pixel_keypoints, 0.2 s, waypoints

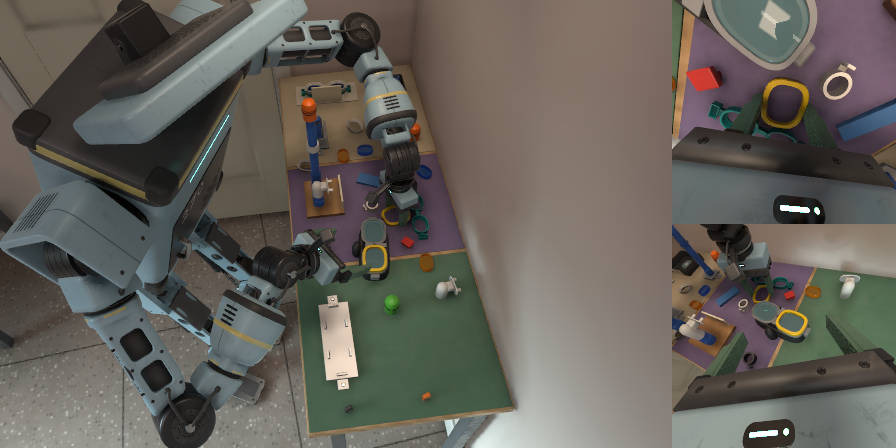R 26 58 1142, 66 -12 74, 63 63 -46, 110. L 156 -30 1352, 4 56 83, -42 -74 52, 58. Base. Camera 1122, -3 -56 -83

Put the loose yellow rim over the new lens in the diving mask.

L561434493553463491565492495 B500500500
